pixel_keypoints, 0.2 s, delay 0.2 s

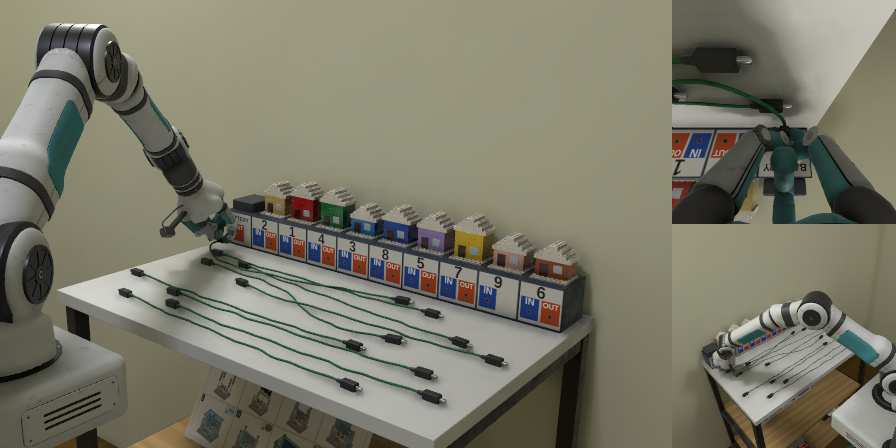R -240 29 1663, 33 69 64, -4 -67 74, 16, tips 0 13 126, -13 11 111, 8 8 144, 14 -19 85, -8 -6 143. Base. Camera 504, 2 -96 -27

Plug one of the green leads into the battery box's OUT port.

R367456508391525506392505509t500515474i492495485m485485485r499502507l516513486 B500500500
